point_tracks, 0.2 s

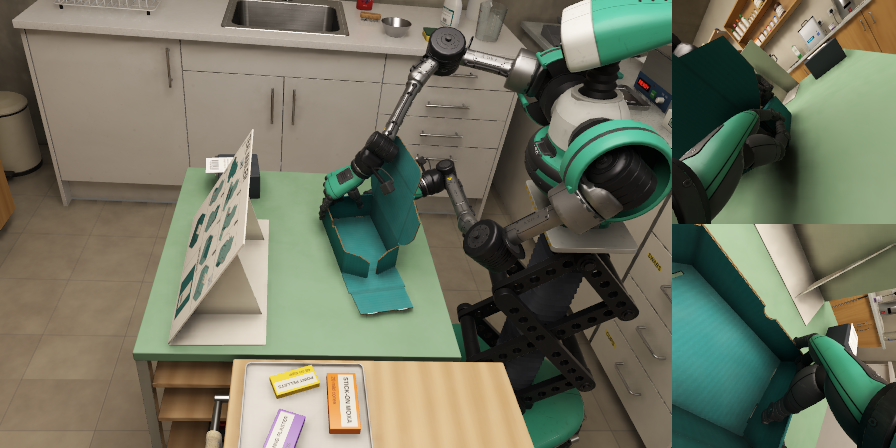R 9 -37 1450, -2 56 83, -96 22 -18, 63, tips 15 -10 124, 22 96 126, 6 40 64, -10 37 57, -21 37 55. L 105 -25 1510, -55 76 34, 77 31 56, 0, tips 33 -78 94, 29 -110 121, 5 -40 64, -10 -37 59, -22 -37 54. Base. Camera 1683, 9 -80 -60
0: (339.8, 179.9, 1.351)
1: (353.5, 205.4, 1.457)
2: (323.2, 212.3, 1.443)
3: (0.015, -0.010, 0.124)
4: (0.022, 0.096, 0.126)
5: (0.006, 0.040, 0.064)
6: (-0.010, 0.037, 0.057)
7: (-0.021, 0.037, 0.055)
10: (399.8, 178.9, 1.469)
11: (376.4, 214.8, 1.516)
12: (371.0, 212.5, 1.504)
13: (0.033, -0.078, 0.094)
14: (0.029, -0.110, 0.121)
15: (0.005, -0.040, 0.064)
16: (-0.010, -0.037, 0.059)
17: (-0.022, -0.037, 0.054)
base: (0.000, 0.000, 0.000)

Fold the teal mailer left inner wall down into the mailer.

0: (339.9, 183.9, 1.360)
1: (351.0, 209.1, 1.466)
2: (326.4, 215.1, 1.453)
3: (0.009, -0.007, 0.124)
4: (0.022, 0.091, 0.126)
6: (-0.010, 0.038, 0.060)
7: (-0.020, 0.037, 0.055)
10: (399.1, 178.6, 1.466)
11: (375.6, 214.5, 1.513)
12: (370.2, 212.3, 1.502)
14: (0.028, -0.111, 0.121)
15: (0.005, -0.041, 0.064)
16: (-0.010, -0.038, 0.060)
base: (0.000, 0.000, 0.001)
